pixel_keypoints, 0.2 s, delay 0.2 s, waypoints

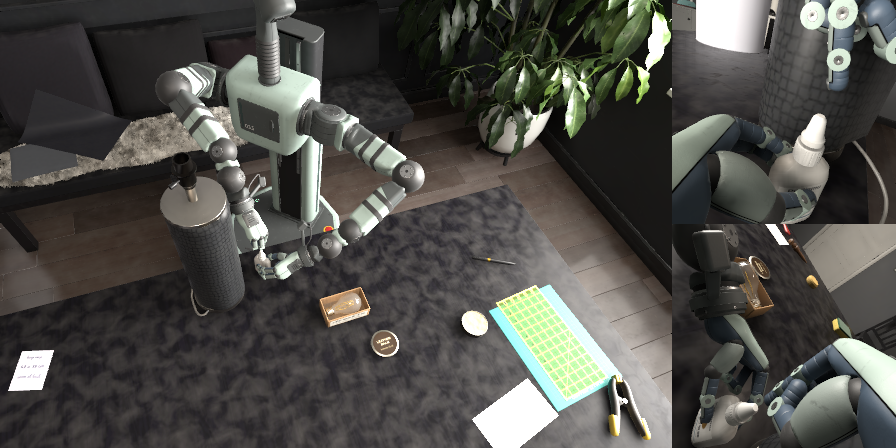R -208 54 1262, -4 62 78, 58 65 -49, 0, tips 19 38 69, 14 42 105, 5 37 64, -8 34 57. L -209 114 1332, -83 -5 55, 42 -72 56, 22, tips 13 -22 104, 20 -55 105, 6 -56 105, -8 -37 47. Camera 1200, 7 -59 -81

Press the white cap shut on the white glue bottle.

R415484507422526502426532500t499499498i500498500m500500500r500500499 L460563501430552497425562504t500486496i499509498m500505498r500501500
